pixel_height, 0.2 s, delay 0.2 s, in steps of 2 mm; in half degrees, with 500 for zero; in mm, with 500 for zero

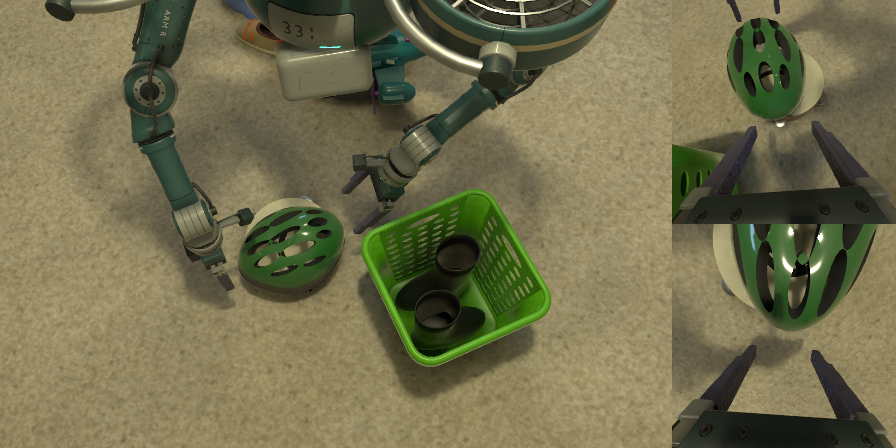R -292 1227 451, 0 100 0, 37 0 -93, 80. L -29 1208 559, -54 83 -13, -24 0 97, 80. Camera 1344, -5 92 40, 100 5 0

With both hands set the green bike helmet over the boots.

R221265059 L352218055497485508500
